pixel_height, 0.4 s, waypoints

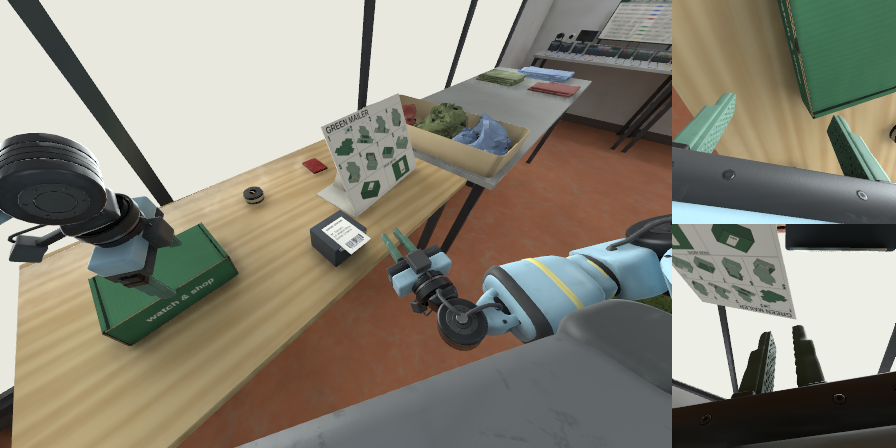R 125 380 330, -37 2 93, -90 24 -36, 18. L -296 337 225, -5 99 16, -27 -17 95, 90. Base. Head -15 46. Camera 529, 0 72 70, 100 0 0

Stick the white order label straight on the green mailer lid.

R388237145508484468506 L169264192 B500500500
